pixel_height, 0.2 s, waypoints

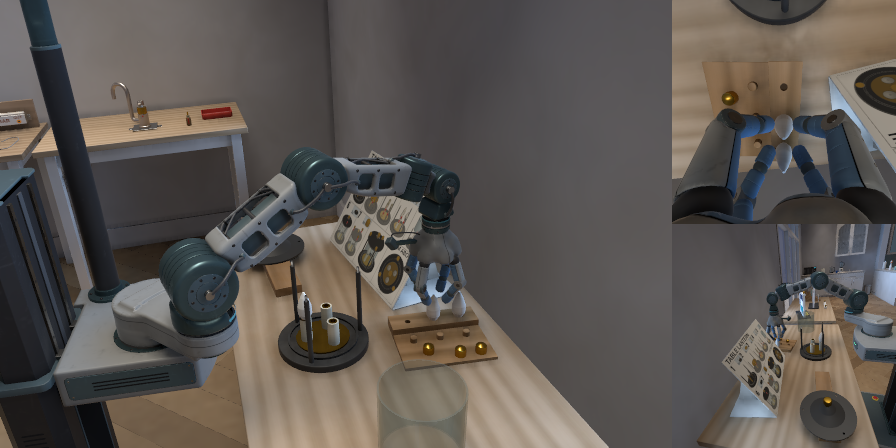R 185 690 1077, 0 100 0, 60 0 80, 41, tips 0 -30 157, 29 0 158, 0 30 157, -30 0 158. Base. Camera 785, -2 43 90, 100 5 0

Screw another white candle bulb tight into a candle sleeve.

R432303061500500500501t500500500i500500500m500500500r500500500 B500500500
